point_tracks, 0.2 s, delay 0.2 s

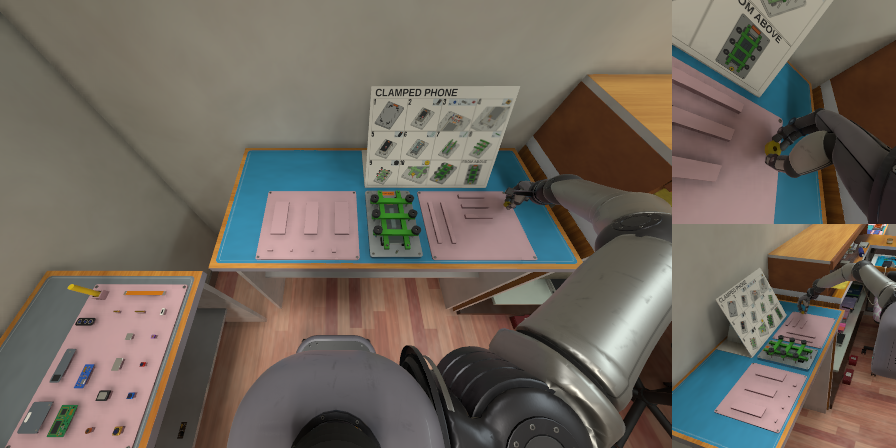R 551 -67 710, 0 52 86, 43 -77 47, 14, tips 12 24 104, 20 51 105, 5 49 105, -8 36 47. Base. Head 0 59. Camera 603, 0 -51 -86
0: (538.4, 175.4, 0.607)
1: (508.6, 205.9, 0.702)
2: (509.4, 198.1, 0.717)
3: (0.012, 0.024, 0.104)
4: (0.020, 0.051, 0.105)
5: (0.005, 0.049, 0.105)
6: (-0.008, 0.036, 0.047)
base: (0.000, 0.000, 0.000)
head: (0.002, 1.029)

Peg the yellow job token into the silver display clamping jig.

0: (543.5, 170.9, 0.592)
1: (512.5, 201.0, 0.690)
2: (513.0, 196.3, 0.699)
3: (0.013, 0.033, 0.102)
4: (0.019, 0.046, 0.104)
5: (0.005, 0.046, 0.103)
